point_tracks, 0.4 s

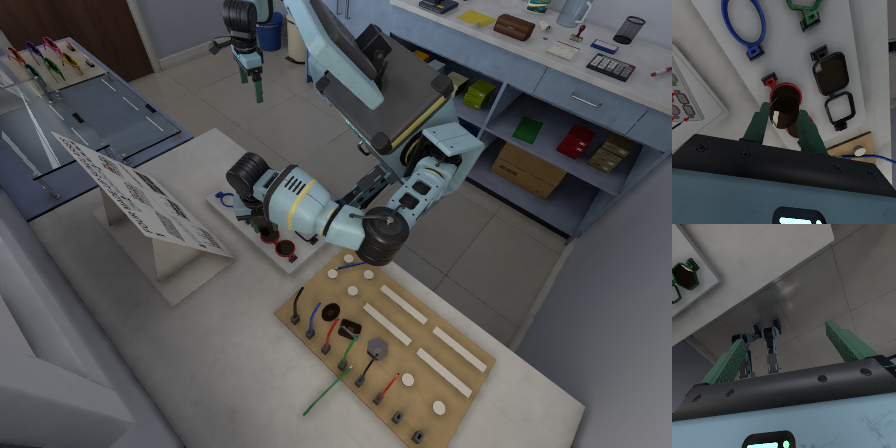R -263 -421 1036, -6 60 80, -52 -70 49, 110. L -186 7 883, 0 54 84, 99 -13 8, 38. Base. Camera 793, 6 -60 -80
0: (244.6, 48.5, 0.941)
1: (259.0, 98.6, 1.005)
2: (242.6, 77.5, 1.068)
10: (255.8, 198.2, 0.783)
11: (276.0, 224.2, 0.886)
12: (254.0, 227.0, 0.881)
base: (0.000, 0.000, 0.000)

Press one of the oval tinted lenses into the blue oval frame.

0: (244.5, 48.5, 0.941)
1: (259.0, 98.6, 1.005)
2: (242.6, 77.5, 1.068)
10: (232.2, 174.4, 0.827)
11: (250.3, 200.5, 0.934)
12: (232.1, 207.8, 0.917)
